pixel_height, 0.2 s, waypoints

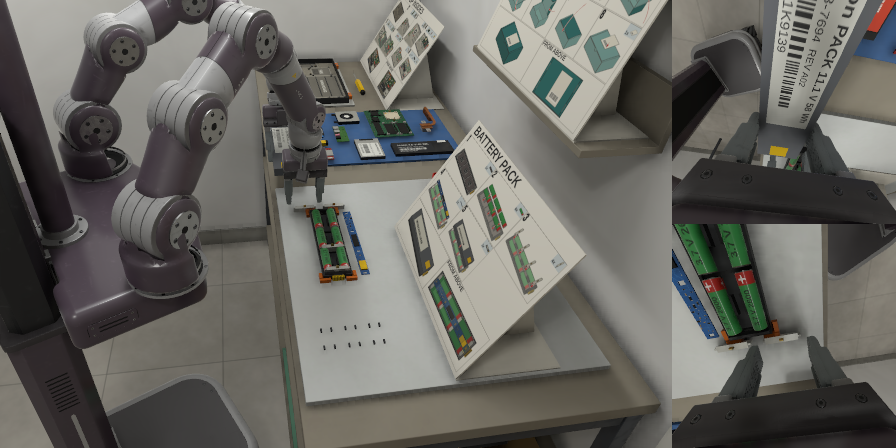R -48 728 1048, -2 99 13, -99 0 -17, 59. L -100 694 1169, 5 94 -34, 99 0 16, 59. Base. Camera 781, 2 61 79, 100 -4 0

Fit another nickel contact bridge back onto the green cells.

R303201037502500500500 L284154087500500500490 B500500500
